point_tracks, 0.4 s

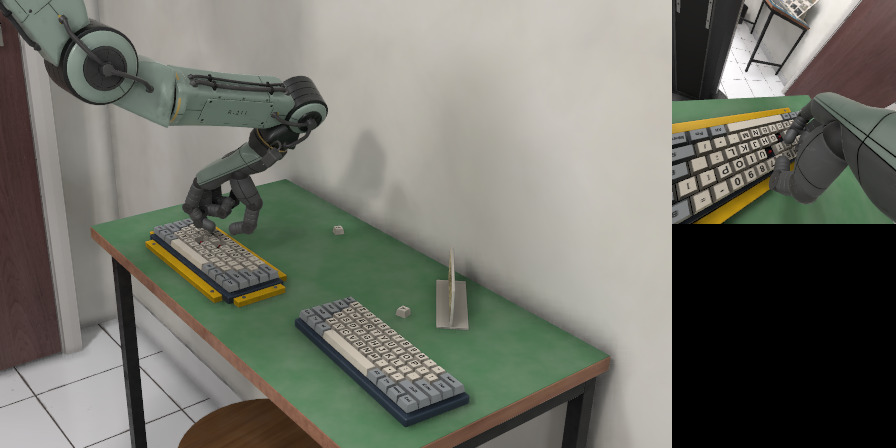R -188 15 1468, -4 92 40, -96 -14 24, 11, tips 22 35 128, 23 78 130, 8 52 90, -13 48 79. Base. Camera 650, 1 -91 -41
0: (221.5, 164.3, 1.420)
1: (231.0, 233.6, 1.464)
2: (213.9, 230.9, 1.471)
3: (0.022, 0.035, 0.128)
4: (0.023, 0.078, 0.130)
5: (0.008, 0.052, 0.090)
6: (-0.013, 0.048, 0.079)
base: (0.000, 0.000, 0.000)

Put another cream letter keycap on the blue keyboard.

0: (234.9, 167.7, 1.404)
1: (242.3, 238.7, 1.444)
2: (228.1, 234.0, 1.459)
4: (0.023, 0.077, 0.130)
6: (-0.013, 0.048, 0.080)
